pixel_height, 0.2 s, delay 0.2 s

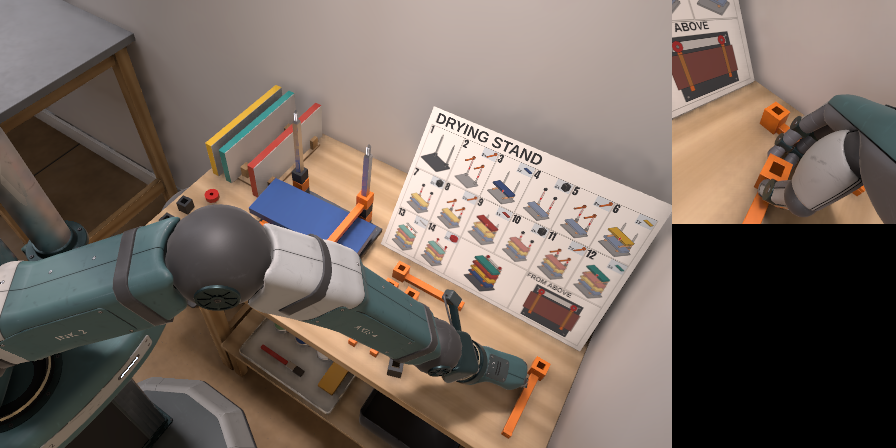R 277 849 344, 13 93 34, 94 0 -34, 19, tips 16 30 124, 24 64 125, 6 64 124. Base. Camera 874, 0 79 61, 100 -1 0

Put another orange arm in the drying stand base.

R496362050500500500486t501516495i498488497m500492498 B500500500
